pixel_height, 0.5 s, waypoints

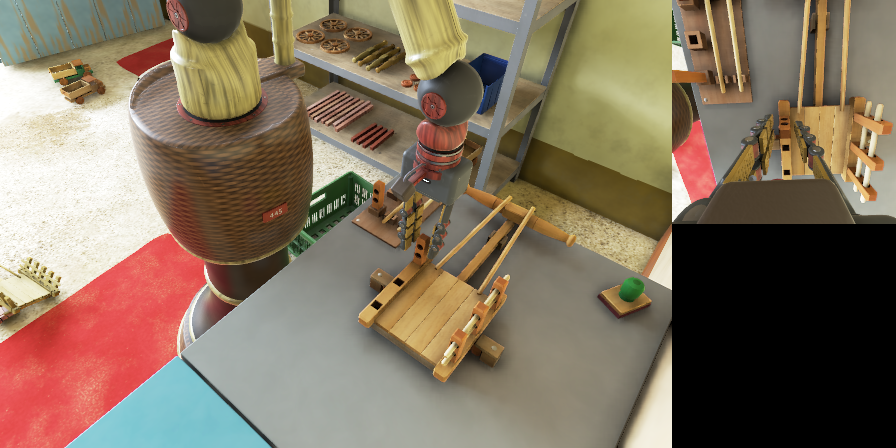R 148 593 551, 0 100 0, 76 0 -65, 33. Base. Camera 689, 0 71 71, 100 0 0

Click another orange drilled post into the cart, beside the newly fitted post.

R419212142500500500503 B500500500
